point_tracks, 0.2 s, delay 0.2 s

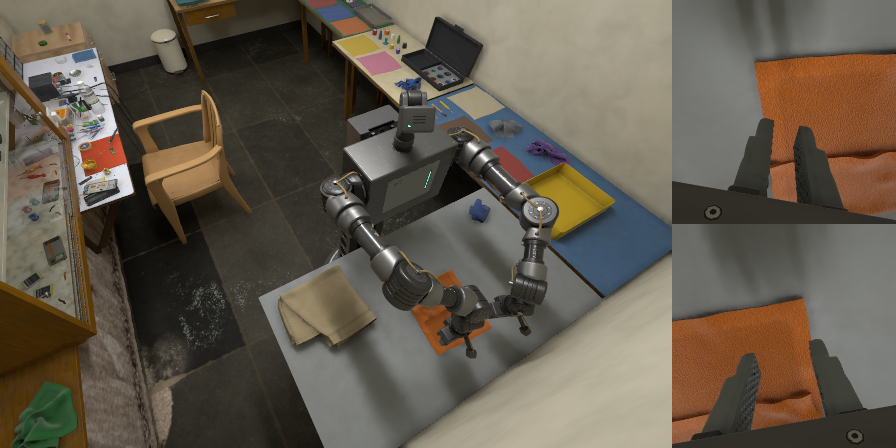R 396 407 1145, 0 58 81, -90 35 -25, 40. L 576 339 1200, -7 47 88, -99 8 -12, 18. Base. Camera 2038, 1 -56 -83
0: (457.4, 327.1, 1.047)
1: (453.8, 334.3, 1.152)
2: (440.0, 341.7, 1.137)
10: (507.7, 306.3, 1.094)
11: (485.6, 314.9, 1.197)
12: (495.1, 313.8, 1.202)
base: (0.000, 0.000, 0.000)

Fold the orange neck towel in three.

0: (463.1, 336.7, 1.034)
1: (456.8, 339.6, 1.145)
2: (442.9, 347.2, 1.130)
10: (511.3, 311.5, 1.083)
11: (489.6, 321.5, 1.184)
12: (497.9, 317.5, 1.193)
